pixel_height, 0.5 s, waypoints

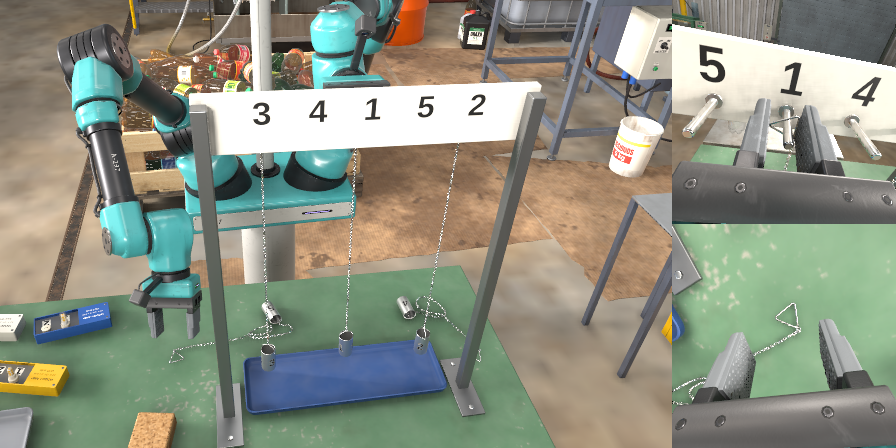R -268 853 796, 6 90 -42, -99 11 9, 60. L 56 367 745, 18 -14 -97, -98 0 -19, 26. Camera 910, 3 60 80, 100 -4 0

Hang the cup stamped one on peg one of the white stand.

R175328057 L365113543500500500518
